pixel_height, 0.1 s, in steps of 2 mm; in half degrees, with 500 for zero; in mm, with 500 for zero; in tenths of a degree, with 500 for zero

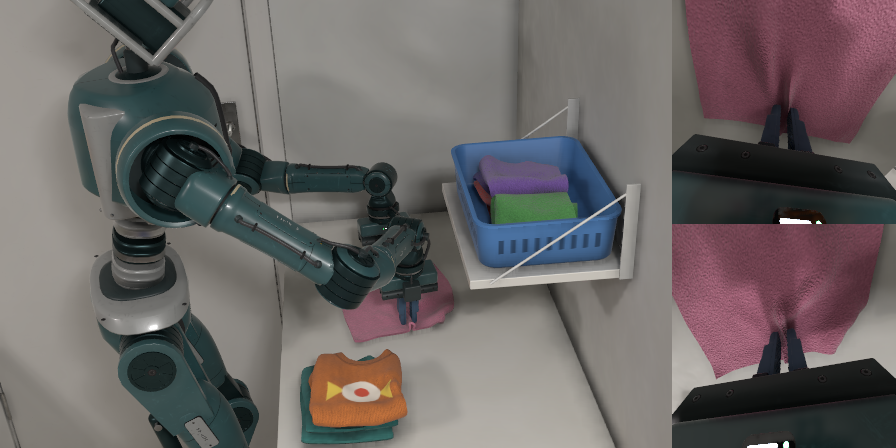R 63 1069 1556, -1 99 13, 98 -1 18, 11. L 32 1069 1743, 2 99 -11, -98 0 -18, 11. Base. Camera 1845, -4 48 88, 100 8 0

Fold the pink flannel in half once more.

R407317386500500500499 L387270386500500501498 B500500500
